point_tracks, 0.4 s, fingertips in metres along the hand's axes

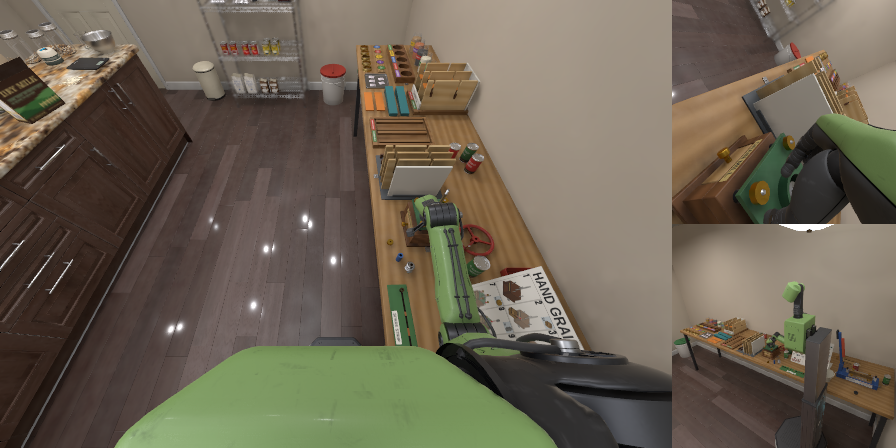R 311 -18 774, 41 42 81, -15 -84 52, 23, tips 15 20 125, 15 74 125, 6 44 74, -10 40 66. Base. Head 0 58. Camera 803, 0 -53 -85
0: (421.7, 200.3, 0.677)
1: (427.4, 223.1, 0.763)
2: (422.8, 212.8, 0.785)
3 thumb: (0.015, 0.020, 0.125)
4 index: (0.015, 0.074, 0.125)
5 middle: (0.006, 0.044, 0.074)
6 ring: (-0.010, 0.040, 0.066)
base: (0.000, 0.000, 0.000)
head: (0.000, 1.011)

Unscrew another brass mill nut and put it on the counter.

0: (427.1, 197.6, 0.684)
1: (425.3, 224.2, 0.770)
2: (423.8, 213.7, 0.792)
3 thumb: (0.015, 0.021, 0.125)
4 index: (0.015, 0.073, 0.125)
